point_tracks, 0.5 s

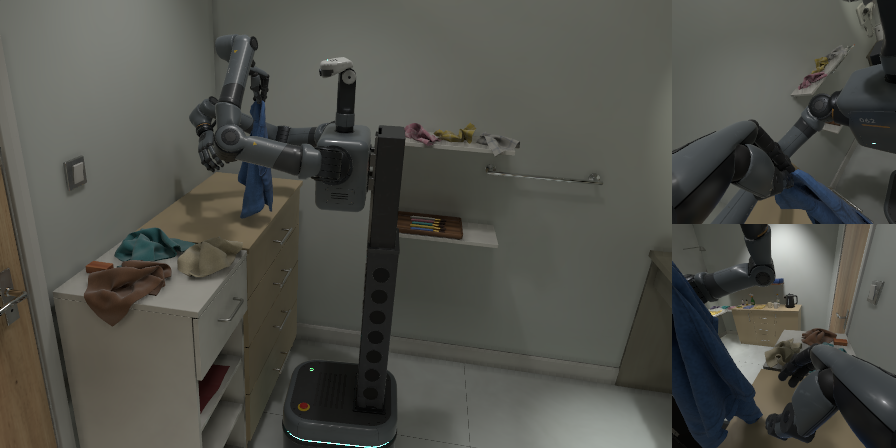R -425 -232 1983, 57 80 18, -22 36 -91, 49, tips 17 17 124, 27 82 125, 6 83 124, -16 84 121. L -264 -439 1856, 3 87 49, -57 42 -70, 0, tips 15 -40 124, 24 -50 125, 6 -52 125, -13 -48 121. Base. Camera 1735, 5 -92 -38
0: (202.2, 134.5, 1.961)
1: (225.6, 158.9, 2.014)
2: (217.9, 163.5, 1.951)
3: (0.017, 0.017, 0.124)
4: (0.027, 0.082, 0.125)
5: (0.006, 0.083, 0.124)
6: (-0.016, 0.084, 0.121)
10: (256.3, 63.3, 1.798)
11: (258.0, 98.9, 1.849)
12: (261.8, 97.4, 1.863)
13: (0.015, -0.040, 0.124)
14: (0.024, -0.050, 0.125)
15: (0.006, -0.052, 0.125)
16: (-0.013, -0.048, 0.121)
base: (0.000, 0.000, 0.000)

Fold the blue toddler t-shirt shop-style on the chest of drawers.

0: (211.8, 140.7, 1.958)
1: (236.0, 165.0, 2.005)
2: (225.7, 170.2, 1.937)
3: (0.017, 0.010, 0.123)
4: (0.027, 0.083, 0.124)
5: (0.006, 0.084, 0.125)
10: (256.5, 63.2, 1.798)
11: (258.1, 98.8, 1.849)
12: (261.9, 97.4, 1.863)
13: (0.023, -0.078, 0.102)
14: (0.022, -0.027, 0.113)
15: (0.006, -0.041, 0.119)
16: (-0.012, -0.048, 0.120)
